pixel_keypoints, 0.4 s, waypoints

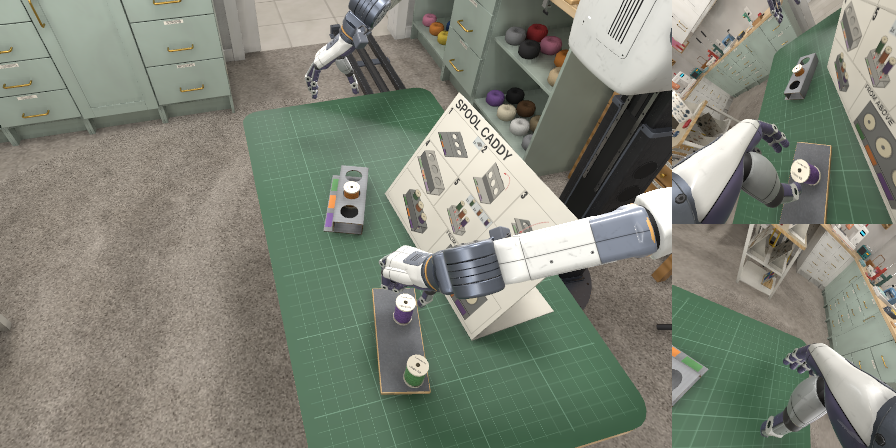R -4 -333 1115, 14 64 75, -99 3 16, 89, tips 15 -5 124, 21 99 126, 4 99 126, -12 99 122, -27 98 106. L 132 119 818, 0 64 77, 65 58 -49, 54, tips 15 -13 124, 24 -81 125, 6 -81 125, -10 -41 66, -21 -39 59. Base. Camera 1593, 0 -65 -76

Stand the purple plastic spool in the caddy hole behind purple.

R490233500520298500476303501t500499500i500500500m500501500r500500500l500501499 L577551528584628523554586525t500500500i500500500m500500500l500500500 B500500500
